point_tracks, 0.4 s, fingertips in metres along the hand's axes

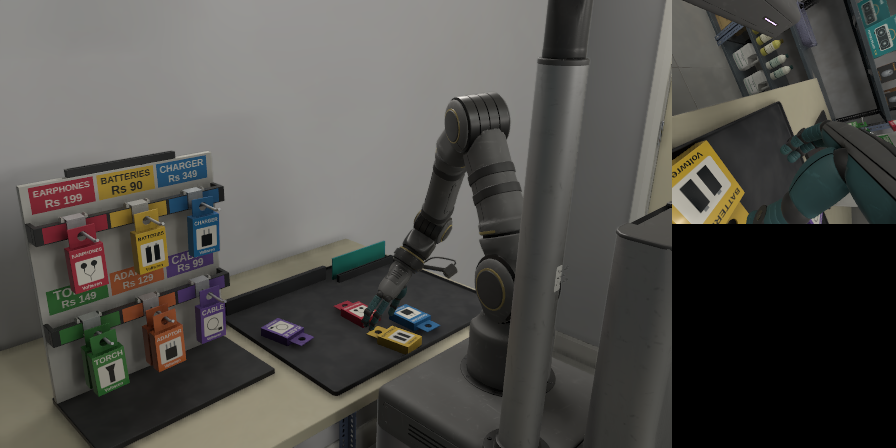R 92 191 1272, -26 84 48, -61 24 -75, 65, tips 13 0 105, 18 78 105, 4 78 106. Base. Camera 682, 0 -94 -34
0: (398.6, 269.4, 1.215)
1: (391.7, 309.3, 1.305)
2: (368.4, 324.2, 1.240)
3 thumb: (0.013, 0.000, 0.105)
4 index: (0.018, 0.078, 0.105)
5 middle: (0.004, 0.078, 0.106)
base: (0.000, 0.000, 0.000)

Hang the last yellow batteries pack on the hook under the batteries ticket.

0: (410.4, 273.4, 1.242)
1: (408.7, 314.4, 1.328)
2: (386.9, 330.4, 1.264)
3 thumb: (0.013, 0.000, 0.104)
